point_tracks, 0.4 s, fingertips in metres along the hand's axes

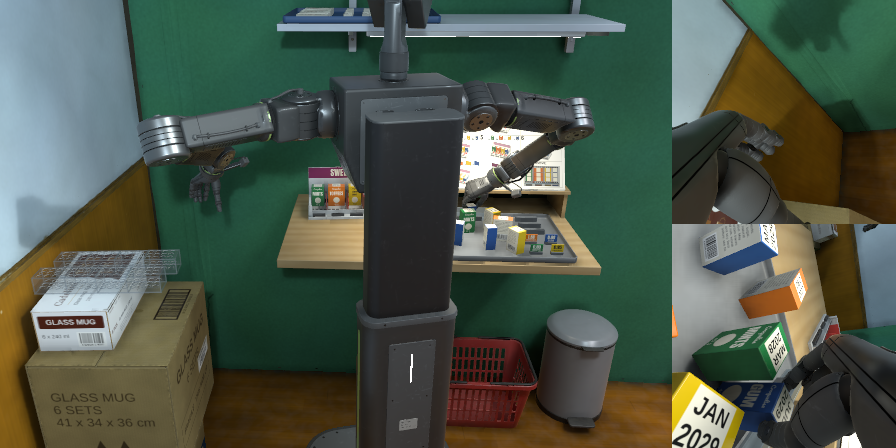R 435 -57 1954, -9 60 79, -98 7 -17, 14, tips 13 21 104, 13 58 105, 5 37 55, -8 34 49, -18 34 44. L -349 -58 1691, 1 92 40, 60 31 -73, 81, tips 13 10 103, 18 -89 104, 3 -90 105, -11 -90 102, -24 -88 86. Base. Camera 802, 0 -92 -40
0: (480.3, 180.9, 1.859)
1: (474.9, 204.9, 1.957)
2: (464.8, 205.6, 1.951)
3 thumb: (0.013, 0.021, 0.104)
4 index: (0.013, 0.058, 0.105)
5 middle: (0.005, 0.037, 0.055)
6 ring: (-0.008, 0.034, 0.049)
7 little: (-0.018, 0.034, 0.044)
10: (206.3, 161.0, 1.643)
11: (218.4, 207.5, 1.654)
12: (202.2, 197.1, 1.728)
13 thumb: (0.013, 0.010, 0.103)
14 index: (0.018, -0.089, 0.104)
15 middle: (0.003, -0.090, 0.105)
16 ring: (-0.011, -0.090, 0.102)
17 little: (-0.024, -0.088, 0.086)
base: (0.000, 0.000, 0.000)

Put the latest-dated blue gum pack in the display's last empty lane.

0: (479.7, 175.4, 1.852)
1: (472.2, 200.0, 1.949)
2: (466.3, 200.4, 1.946)
3 thumb: (0.014, 0.033, 0.101)
4 index: (0.015, 0.046, 0.102)
5 middle: (0.005, 0.038, 0.053)
6 ring: (-0.008, 0.035, 0.047)
7 little: (-0.018, 0.035, 0.043)
10: (206.3, 161.0, 1.643)
11: (218.5, 207.5, 1.654)
12: (202.2, 197.0, 1.728)
